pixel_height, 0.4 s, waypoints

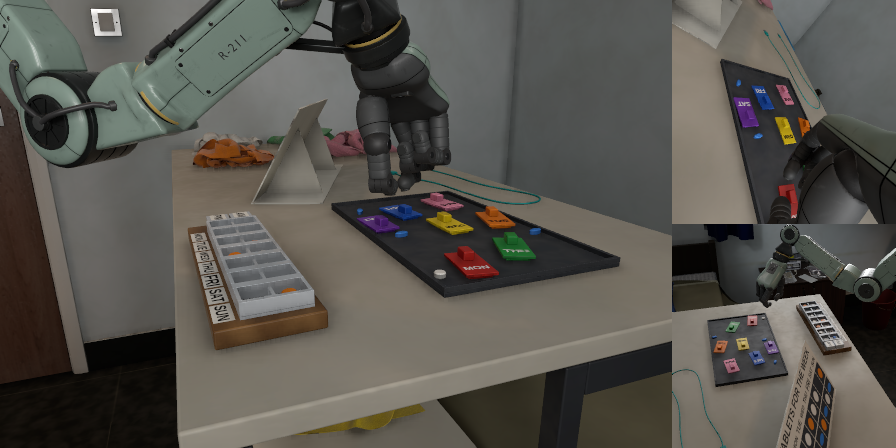R 71 131 550, 7 99 -11, 52 6 85, 12, tips 22 34 129, 24 78 131, 8 53 90, -13 48 79. Base. Camera 230, -1 29 96, 100 3 0

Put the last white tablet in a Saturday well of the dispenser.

R427222068496448494501t500500500m500500500r500500500 B500500500
